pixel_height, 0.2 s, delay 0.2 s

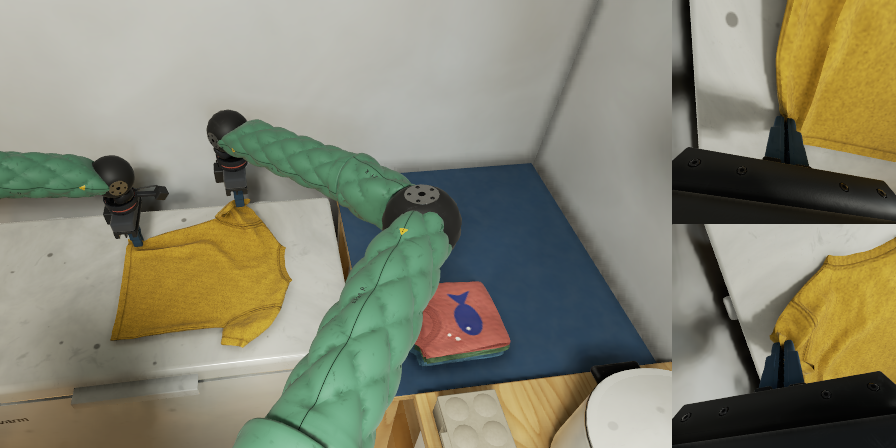R -209 849 877, -1 100 5, 18 5 -98, 3. L -450 919 807, -1 100 4, 15 4 -99, 2. Camera 945, 2 73 69, 100 -3 0

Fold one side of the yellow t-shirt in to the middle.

R237213114515511502498 L133241044515500502498
